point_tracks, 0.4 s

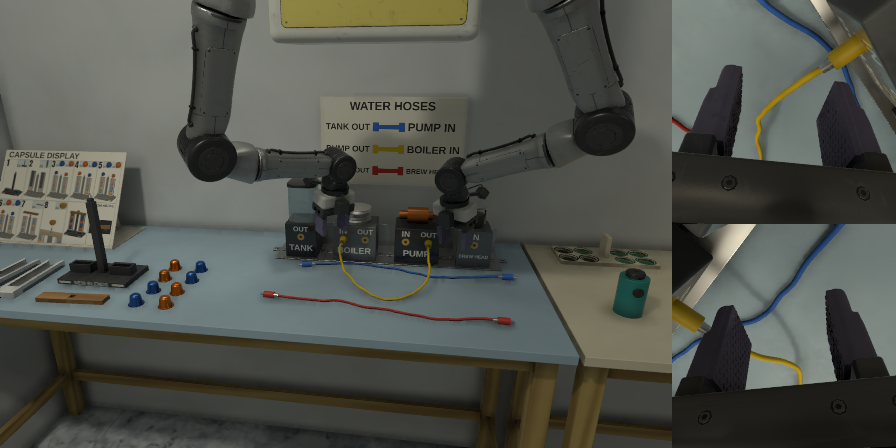R 300 40 1206, 14 88 45, 70 23 -67, 54. L -11 7 1248, -8 87 48, 85 -19 49, 54. Base. Camera 549, -1 -94 -34
0: (453.3, 195.4, 1.152)
1: (442.1, 235.1, 1.230)
2: (467.6, 242.5, 1.181)
10: (334.4, 183.8, 1.190)
11: (342.6, 223.2, 1.266)
12: (318.3, 228.6, 1.230)
base: (0.000, 0.000, 0.000)

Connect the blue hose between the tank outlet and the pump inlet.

0: (462.4, 197.9, 1.151)
1: (455.3, 237.3, 1.230)
2: (476.3, 246.6, 1.169)
10: (333.1, 185.9, 1.195)
11: (336.2, 224.5, 1.275)
12: (317.5, 232.2, 1.222)
